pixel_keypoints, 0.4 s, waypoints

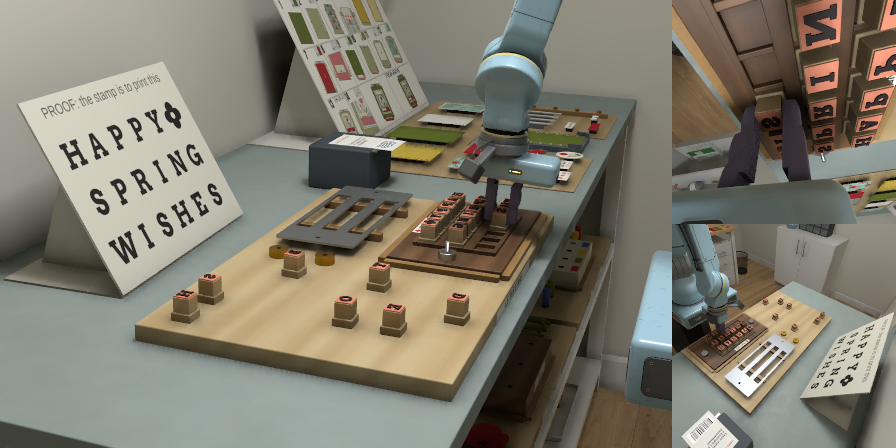R 219 -18 1376, -5 92 39, -93 -19 32, 19. Camera 1287, 2 -95 -31

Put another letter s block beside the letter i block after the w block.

R661356510675486501637478505
